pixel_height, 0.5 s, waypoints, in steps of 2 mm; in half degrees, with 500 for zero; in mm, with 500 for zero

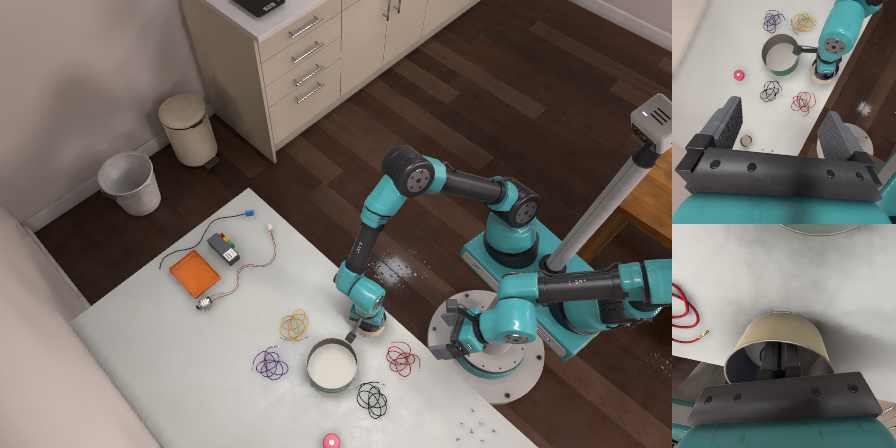R 96 1507 533, 2 100 -10, -94 6 34, 2. L 259 1161 382, -67 73 9, 41 27 87, 94. Camera 1525, 0 86 51, 100 0 0

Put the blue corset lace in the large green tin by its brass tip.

R367315045500500500498 L442335182
